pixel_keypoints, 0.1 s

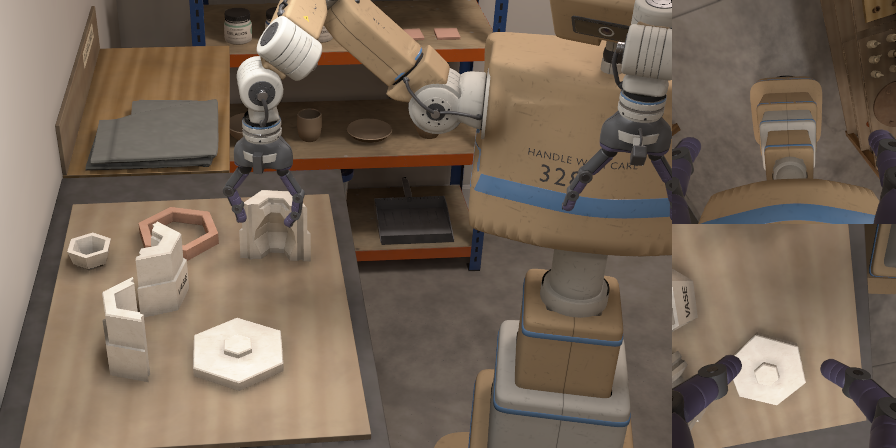R -113 -12 1685, 1 84 54, 99 9 -15, 61, tips 0 -41 146, 0 37 147. L 405 -24 1470, -1 84 54, -99 -10 14, 126, tips 0 75 146, 0 -74 147. Base. Camera 1122, 1 -84 -54

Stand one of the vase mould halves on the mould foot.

R395396515375487514420495514t500505500i500499500 L797361500 B500500500
